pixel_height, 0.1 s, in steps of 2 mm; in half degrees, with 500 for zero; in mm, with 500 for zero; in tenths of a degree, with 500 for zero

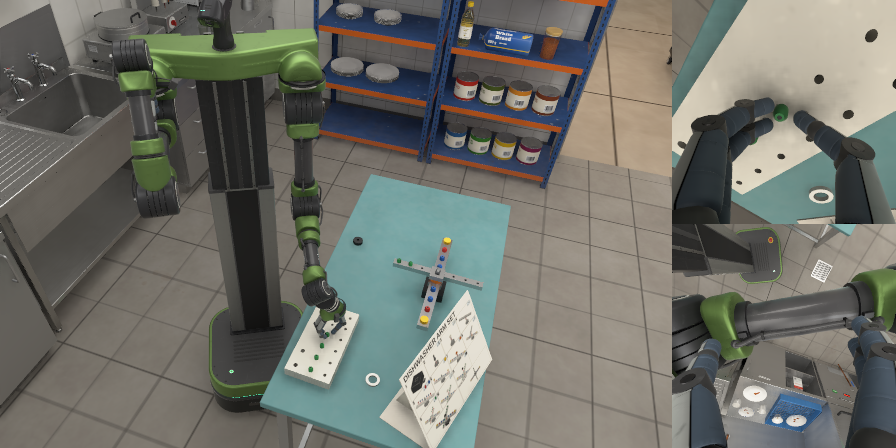R -470 792 1251, 0 100 0, 16 0 -99, 126, tips 0 -75 146, 12 74 147, -12 74 147. L 20 1545 1123, -10 99 -4, 93 11 34, 19, tips 0 18 146, 12 -18 146, -12 -18 147. Base. Camera 2451, 2 68 74, 100 -3 0

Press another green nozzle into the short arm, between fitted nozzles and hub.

R152121829500500500500 L328331452500500500492t500495500i500505500m500505500 B500500500
